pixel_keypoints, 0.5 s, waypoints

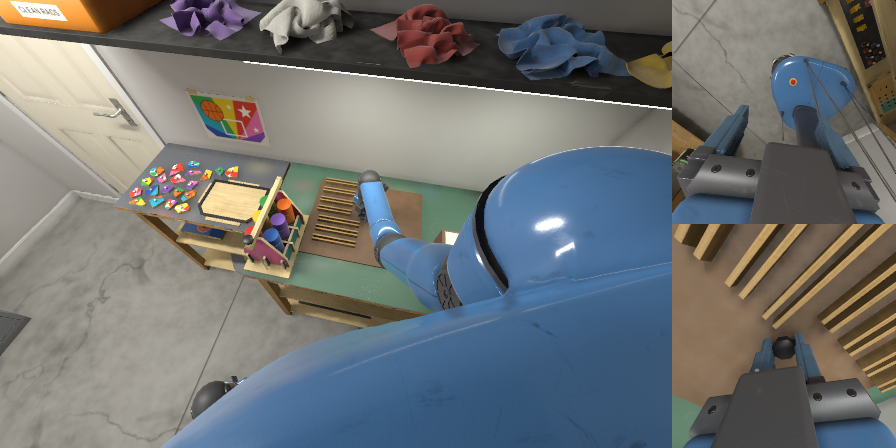R 118 -32 1032, 0 53 85, -70 -60 38, 30. L -261 494 701, 0 53 85, 86 -43 27, 94. Base. Head -28 58. Camera 1741, 0 -53 -85

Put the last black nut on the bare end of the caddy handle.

R493423378496458397491455385 L394758500 B500500500 E500500
